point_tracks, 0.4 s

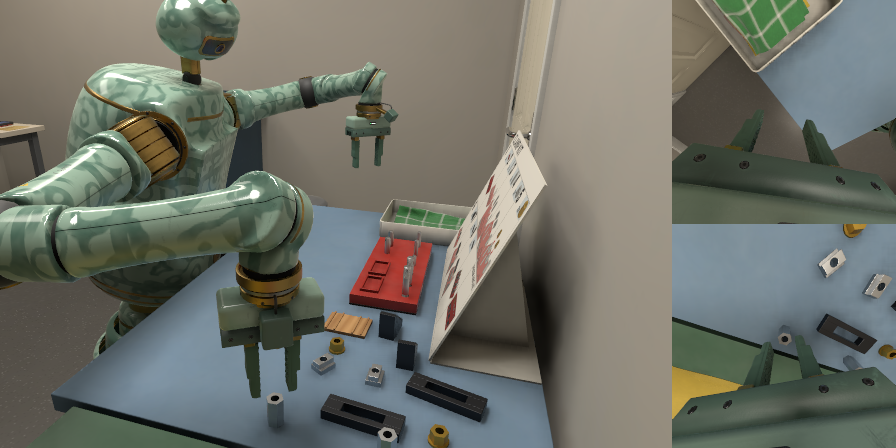R -74 185 544, -2 93 37, 96 -9 28, 32. L 83 -166 1241, -2 94 35, -91 13 -39, 55. Base. Camera 430, 2 -93 -36
0: (269.0, 290.6, 0.500)
1: (250.1, 384.3, 0.537)
2: (293.7, 376.2, 0.551)
10: (367.6, 115.8, 1.199)
11: (353.2, 162.4, 1.227)
12: (378.1, 160.2, 1.256)
base: (0.000, 0.000, 0.000)

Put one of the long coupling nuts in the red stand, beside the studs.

0: (269.7, 302.9, 0.504)
1: (250.9, 395.0, 0.541)
2: (294.1, 386.6, 0.555)
